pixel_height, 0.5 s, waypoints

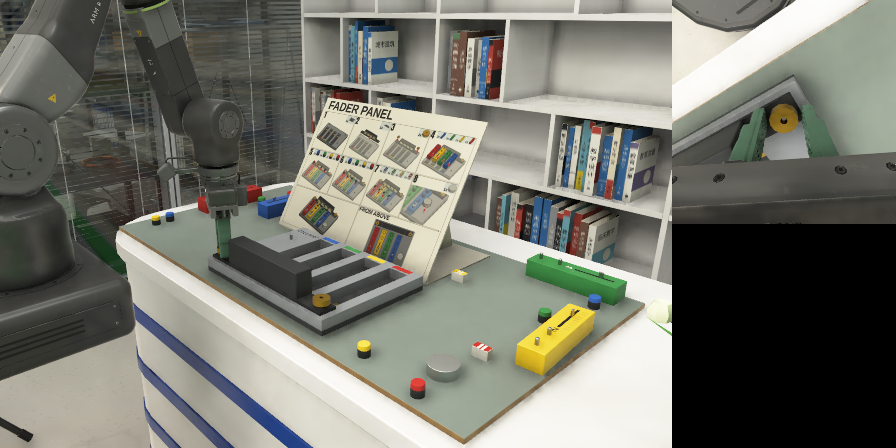R -204 405 998, 0 100 0, -28 0 96, 34. Base. Camera 465, 0 34 94, 100 1 0

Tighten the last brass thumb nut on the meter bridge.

R223245061500492500466 B500500500
